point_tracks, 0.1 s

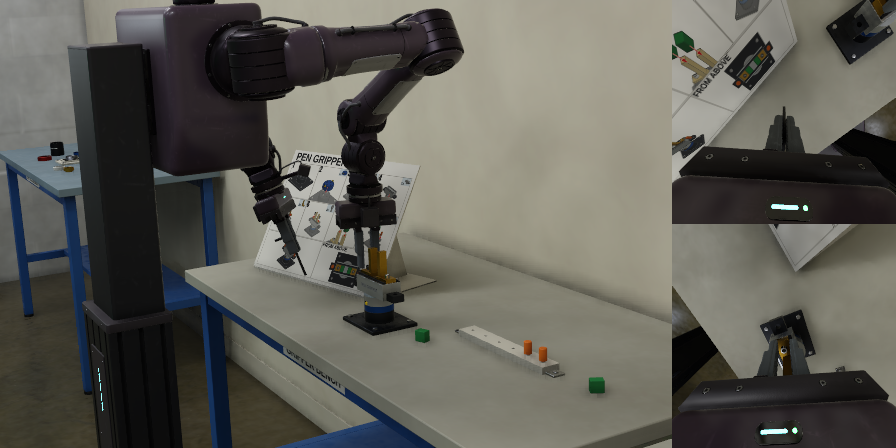R 62 72 1961, 5 97 22, 98 -9 18, 16. L -90 50 2124, 38 92 12, -22 22 -95, 5. Base. Camera 621, -5 -97 -22
0: (364.2, 199.9, 1.935)
1: (357.8, 260.9, 1.958)
2: (375.7, 259.1, 1.964)
10: (270.6, 194.2, 2.109)
11: (290.9, 247.8, 2.112)
12: (293.9, 245.0, 2.135)
base: (0.000, 0.000, 0.000)

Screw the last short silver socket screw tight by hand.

0: (363.0, 200.2, 1.934)
1: (358.6, 262.2, 1.949)
2: (372.5, 258.5, 1.971)
10: (270.4, 194.3, 2.109)
11: (291.0, 247.6, 2.114)
12: (293.5, 245.3, 2.133)
